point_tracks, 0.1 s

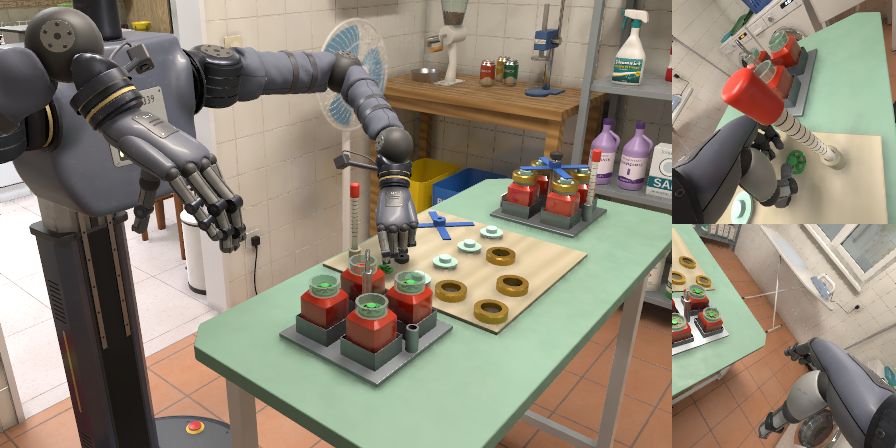R -164 5 682, 1 92 39, 96 9 -26, 96, tips 15 -12 123, 21 106 124, 4 106 125, -13 107 122, -28 104 102. L 95 68 1180, 1 92 38, 5 -38 92, 12, tips 17 -28 107, 17 -66 108, 7 -43 74, -10 -40 66, -21 -39 59. Base. Camera 557, -1 -92 -39
0: (173.6, 119.8, 0.635)
1: (139.7, 222.5, 0.697)
2: (234.6, 232.7, 0.667)
3: (0.015, -0.012, 0.123)
4: (0.021, 0.106, 0.124)
5: (0.004, 0.106, 0.125)
6: (-0.013, 0.107, 0.122)
7: (-0.028, 0.104, 0.102)
10: (386.3, 199.8, 1.134)
11: (384.7, 255.3, 1.194)
12: (385.2, 262.6, 1.165)
13: (0.017, -0.028, 0.107)
14: (0.017, -0.066, 0.108)
15: (0.007, -0.043, 0.074)
16: (-0.010, -0.040, 0.066)
17: (-0.021, -0.039, 0.059)
base: (0.000, 0.000, 0.000)

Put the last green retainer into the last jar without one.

0: (173.5, 120.1, 0.635)
1: (139.6, 222.7, 0.696)
2: (234.5, 233.0, 0.666)
10: (386.2, 200.0, 1.134)
11: (384.6, 255.5, 1.194)
12: (384.9, 262.8, 1.165)
15: (0.006, -0.043, 0.073)
16: (-0.010, -0.040, 0.065)
base: (0.000, 0.000, 0.001)
